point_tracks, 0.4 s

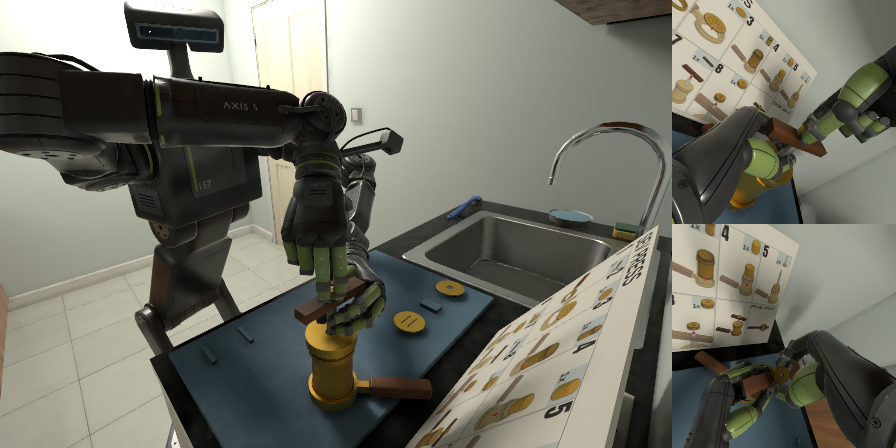R -6 79 405, 2 93 38, 1 38 -93, 21, tips 15 29 124, 24 65 125, 6 65 124, -10 43 56, -22 42 51. L -5 130 421, -58 45 -68, -81 -20 56, 5, tips 15 -35 124, 24 -54 125, 7 -55 125, -11 -43 56, -22 -41 51. Base. Camera 420, -3 -93 -37
0: (327.9, 195.6, 0.360)
1: (330.7, 274.9, 0.424)
2: (330.5, 292.4, 0.386)
3: (0.015, 0.029, 0.124)
4: (0.024, 0.065, 0.125)
5: (0.006, 0.065, 0.124)
6: (-0.010, 0.043, 0.056)
7: (-0.022, 0.042, 0.051)
10: (374.8, 270.0, 0.503)
11: (324.3, 315.1, 0.428)
12: (338.9, 321.8, 0.414)
13: (0.015, -0.035, 0.124)
14: (0.024, -0.054, 0.125)
15: (0.007, -0.055, 0.125)
16: (-0.011, -0.043, 0.056)
17: (-0.022, -0.041, 0.051)
base: (0.000, 0.000, 0.000)

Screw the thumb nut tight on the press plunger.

0: (327.7, 195.9, 0.360)
1: (330.5, 272.5, 0.431)
2: (330.2, 296.0, 0.380)
3: (0.015, 0.020, 0.124)
4: (0.024, 0.074, 0.125)
5: (0.006, 0.073, 0.125)
6: (-0.010, 0.042, 0.059)
7: (-0.022, 0.042, 0.054)
10: (374.5, 270.4, 0.504)
11: (325.5, 315.8, 0.427)
12: (337.2, 321.2, 0.416)
13: (0.015, -0.052, 0.118)
14: (0.023, -0.050, 0.123)
15: (0.006, -0.044, 0.118)
17: (-0.021, -0.041, 0.051)
